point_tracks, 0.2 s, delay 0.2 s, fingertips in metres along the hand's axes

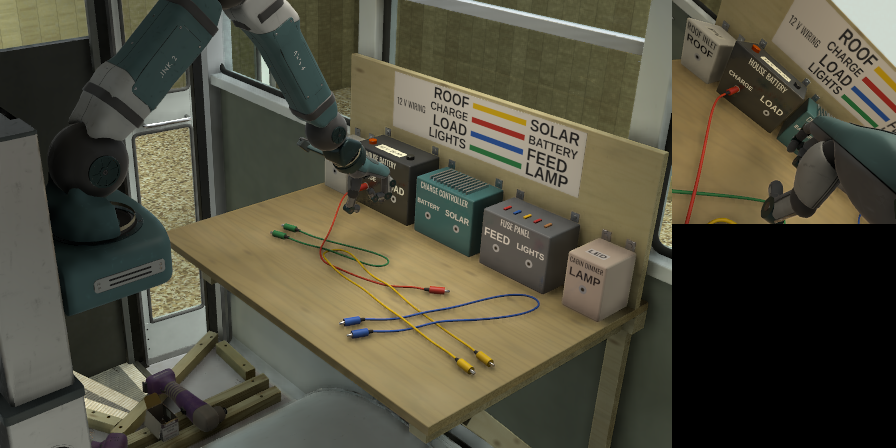R 66 -30 1709, 0 87 50, 81 -29 51, 30, tips 16 16 107, 16 79 107, 6 43 74. Base. Camera 806, 1 -90 -44
0: (369.1, 153.5, 1.649)
1: (358.1, 211.6, 1.696)
2: (378.0, 204.4, 1.722)
3 thumb: (0.016, 0.016, 0.107)
4 index: (0.016, 0.079, 0.107)
5 middle: (0.006, 0.043, 0.074)
base: (0.000, 0.000, 0.000)

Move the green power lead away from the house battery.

0: (378.1, 177.7, 1.586)
1: (363.0, 223.8, 1.670)
2: (388.2, 220.3, 1.677)
4 index: (0.016, 0.079, 0.108)
